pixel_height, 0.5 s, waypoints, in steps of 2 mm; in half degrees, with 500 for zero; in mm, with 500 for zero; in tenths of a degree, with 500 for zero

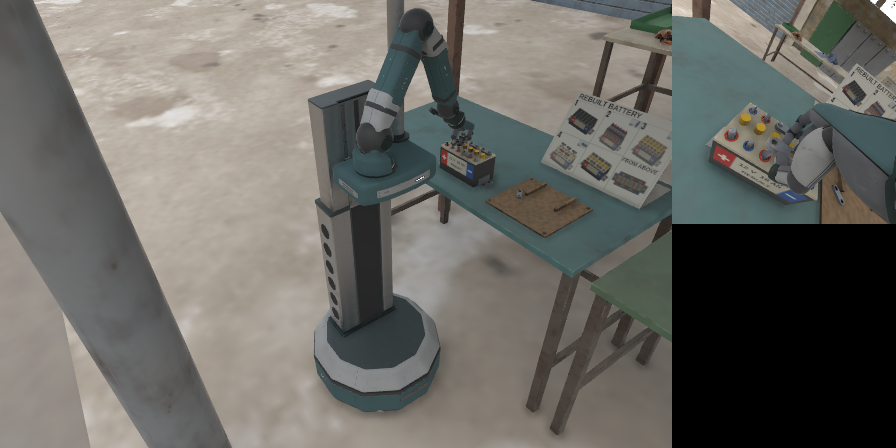R 405 935 1669, -7 99 14, 88 0 48, 6, tips 18 32 106, 18 61 108, 7 44 65. Base. Camera 1919, -5 61 79, 100 9 0

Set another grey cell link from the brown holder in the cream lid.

R455144485500493500494t500502499i501496498m500500500 B500500500
